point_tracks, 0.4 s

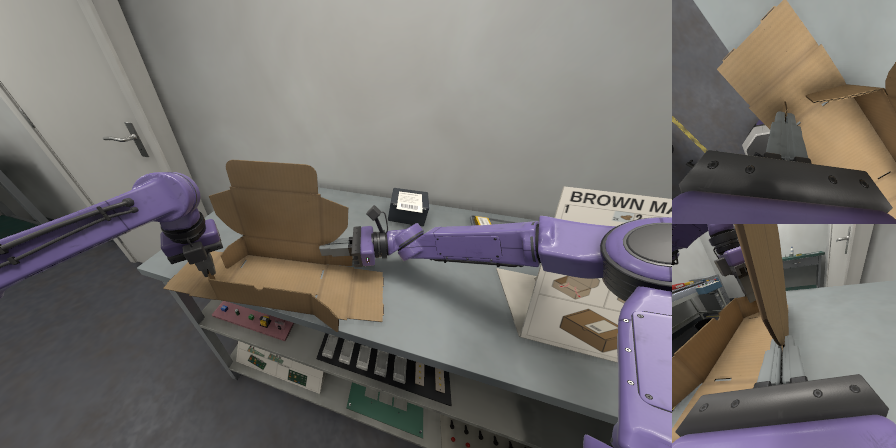R -27 62 572, -97 9 21, 11 -63 77, 6. L -296 103 520, -7 72 69, 87 -30 40, 2. Base. Camera 455, 0 -80 -60
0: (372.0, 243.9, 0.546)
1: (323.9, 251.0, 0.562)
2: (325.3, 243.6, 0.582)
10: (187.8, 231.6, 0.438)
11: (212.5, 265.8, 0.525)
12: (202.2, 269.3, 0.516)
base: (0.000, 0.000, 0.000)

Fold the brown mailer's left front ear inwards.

0: (371.5, 244.3, 0.548)
1: (323.8, 250.8, 0.566)
2: (324.9, 245.2, 0.581)
10: (202.8, 231.2, 0.439)
11: (230.1, 266.8, 0.522)
12: (223.0, 264.7, 0.527)
